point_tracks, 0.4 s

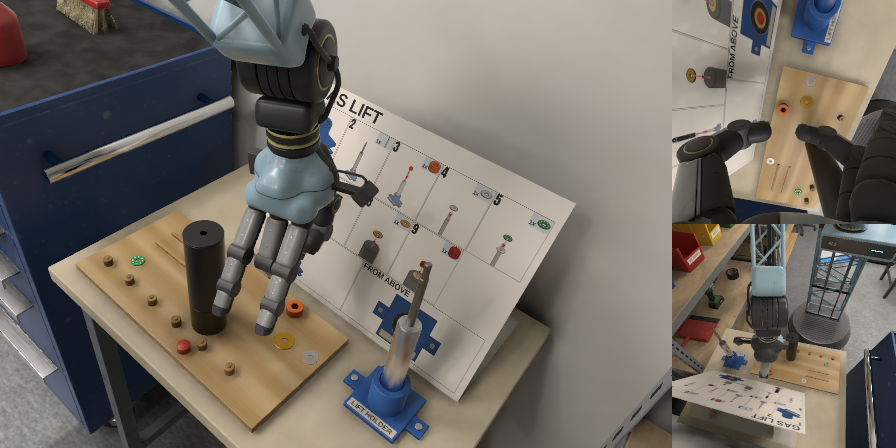R -46 48 717, 1 78 63, -50 55 -67, 29, tips 0 -28 158, 30 123 158, 0 25 160, -30 125 156. Camera 1393, 11 -75 -65
0: (295.6, 184.7, 0.642)
1: (310.1, 248.3, 0.733)
2: (290.2, 270.0, 0.701)
3: (0.000, -0.028, 0.158)
4: (0.030, 0.123, 0.158)
5: (0.000, 0.025, 0.160)
6: (-0.030, 0.125, 0.156)

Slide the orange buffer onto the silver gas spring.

0: (302.9, 225.4, 0.681)
1: (306.6, 278.6, 0.776)
2: (286.8, 299.2, 0.743)
3: (0.000, -0.027, 0.158)
4: (0.030, 0.125, 0.157)
5: (0.000, 0.024, 0.160)
6: (-0.030, 0.125, 0.157)
